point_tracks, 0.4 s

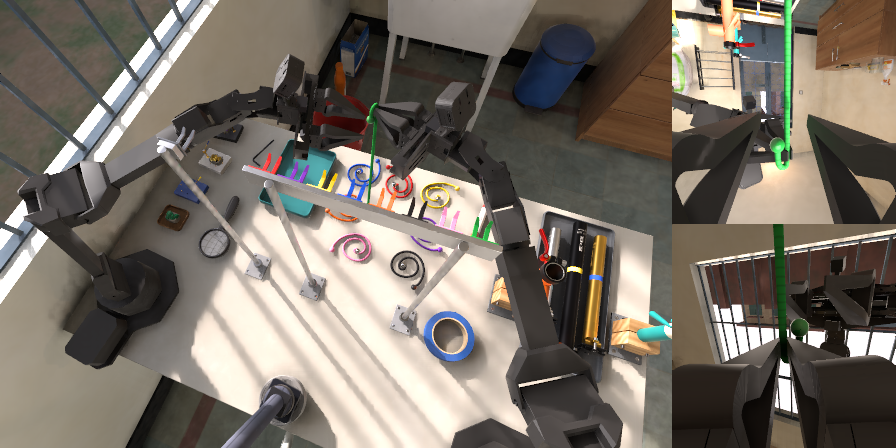R 70 -183 579, -76 -57 32, -65 72 -25, 4. L 37 -170 619, 99 13 10, 9 -94 33, 38. Camera 910, -5 -39 -92
0: (442.5, 146.3, 0.541)
1: (383.3, 104.3, 0.582)
2: (374.2, 113.8, 0.576)
10: (287.0, 112.7, 0.608)
11: (357.9, 109.8, 0.629)
12: (355.5, 138.5, 0.610)

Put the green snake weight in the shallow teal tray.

0: (442.4, 146.4, 0.541)
1: (382.6, 105.0, 0.582)
2: (374.9, 113.1, 0.577)
10: (307.7, 108.6, 0.607)
11: (377.7, 111.7, 0.624)
12: (376.6, 128.7, 0.612)
